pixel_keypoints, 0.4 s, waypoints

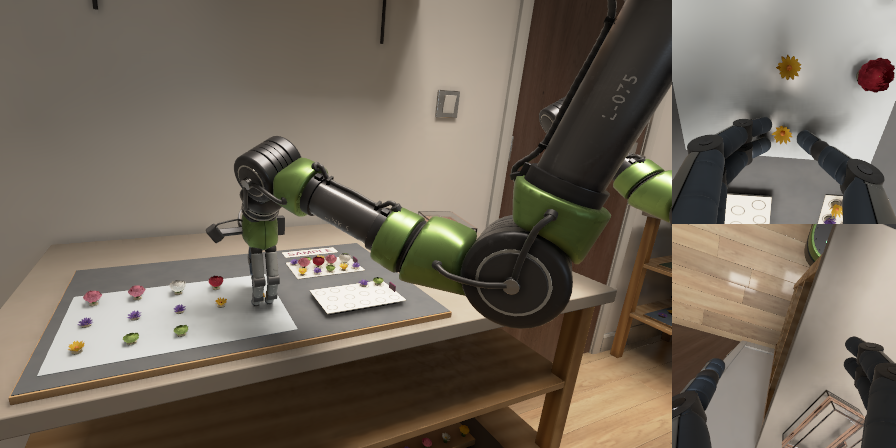R 547 -38 981, -4 96 27, -70 17 -69, 123, tips 0 -71 145, 12 70 146, -12 70 146. L -132 117 681, -4 96 28, -39 -27 88, 25, tips 0 22 145, 12 -21 147, -12 -20 147. Base. Camera 337, 4 -96 -28

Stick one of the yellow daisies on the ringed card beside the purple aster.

R725405500724471503705483497t500500500i500501500m500501500 L423500500422592493426605508t500494500i500506500m500507500 B500500500
